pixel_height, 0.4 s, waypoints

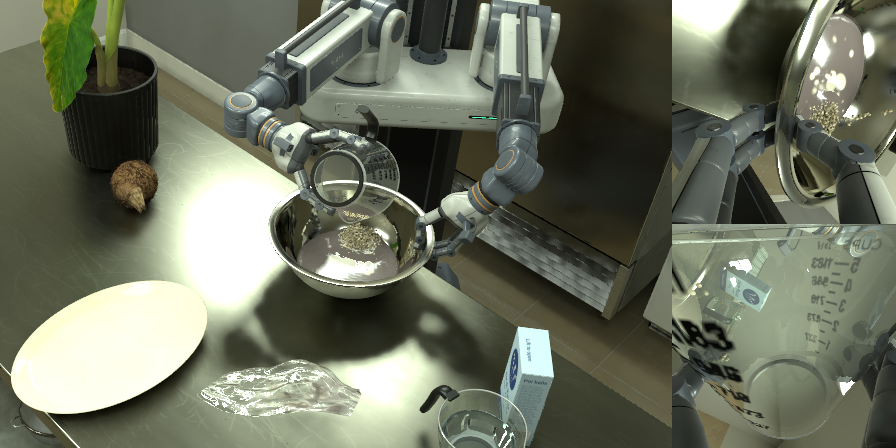R 79 898 1244, 79 9 -60, 40 -83 40, 109, tips 0 -63 146, 12 66 148, -12 61 147. L 243 1061 1262, -57 82 8, -81 -57 12, 0, tips 0 8 145, 12 -6 146, -12 -6 146. Camera 1144, 5 63 78, 100 -7 0

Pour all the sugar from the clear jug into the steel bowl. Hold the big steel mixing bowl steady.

R343176247500500500486t500532501i500477503m500477501 L422246083500500500500t500475485i500518490m500517491
